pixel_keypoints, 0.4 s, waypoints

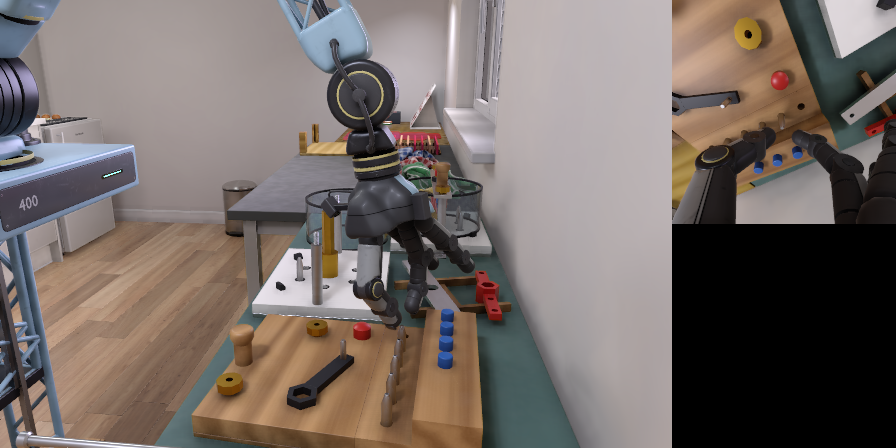R 87 107 709, 19 96 22, 67 -29 69, 21, tips 0 -23 176, 30 125 157, 0 21 178, -30 125 157. Camera 406, -1 -96 -29

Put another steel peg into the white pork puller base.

R549522512557654517570640507t500506500i500500501m500495501r500501500
